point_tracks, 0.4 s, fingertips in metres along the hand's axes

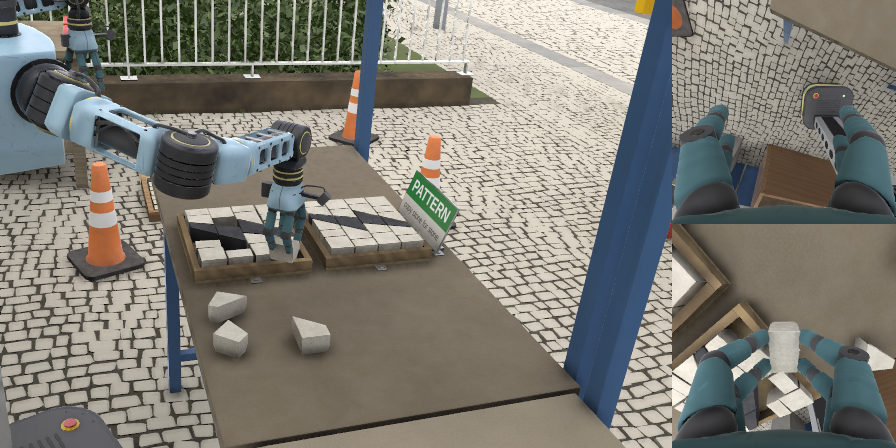R -106 35 1534, -7 90 43, -30 39 -87, 27, tips 19 -21 130, 19 22 131, -19 22 131, -19 -21 131. L -657 -376 1947, -7 90 43, 62 38 -69, 112, tips 19 66 131, 19 -66 131, -19 -66 131, -19 66 131. Base. Camera 1646, 7 -90 -44
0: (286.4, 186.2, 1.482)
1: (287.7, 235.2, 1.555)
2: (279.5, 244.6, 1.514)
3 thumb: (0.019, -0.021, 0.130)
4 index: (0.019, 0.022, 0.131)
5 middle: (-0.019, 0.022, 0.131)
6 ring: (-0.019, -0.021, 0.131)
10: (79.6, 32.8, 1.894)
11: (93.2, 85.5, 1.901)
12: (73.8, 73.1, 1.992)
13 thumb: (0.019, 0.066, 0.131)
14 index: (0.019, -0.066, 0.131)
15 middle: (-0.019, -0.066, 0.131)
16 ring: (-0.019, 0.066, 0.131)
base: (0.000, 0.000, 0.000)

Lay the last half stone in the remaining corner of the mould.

0: (292.6, 174.8, 1.540)
1: (288.2, 223.4, 1.606)
2: (291.7, 230.1, 1.579)
3 thumb: (0.019, -0.008, 0.125)
4 index: (0.019, 0.000, 0.122)
5 middle: (-0.019, 0.002, 0.122)
6 ring: (-0.019, -0.001, 0.123)
10: (79.6, 32.8, 1.895)
11: (93.2, 85.6, 1.901)
12: (73.8, 73.1, 1.992)
